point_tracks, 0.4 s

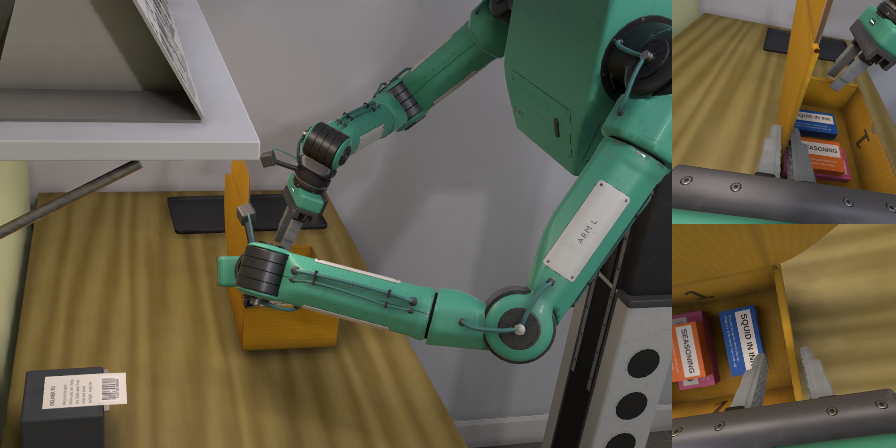R -103 34 1709, -41 86 31, -23 -43 88, 36. L -154 79 1502, -23 4 97, 97 -1 24, 7. Base. Camera 862, 9 -90 -42
0: (306.8, 186.2, 1.672)
1: (284.3, 247.0, 1.685)
2: (279.2, 234.0, 1.734)
10: (254.1, 270.1, 1.385)
11: (251.7, 269.4, 1.505)
12: (235.7, 269.7, 1.499)
base: (0.000, 0.000, 0.000)

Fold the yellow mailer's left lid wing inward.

0: (289.0, 151.2, 1.686)
1: (280.3, 216.0, 1.677)
2: (281.7, 209.6, 1.741)
10: (254.1, 270.1, 1.385)
11: (251.5, 269.2, 1.505)
12: (235.5, 269.5, 1.498)
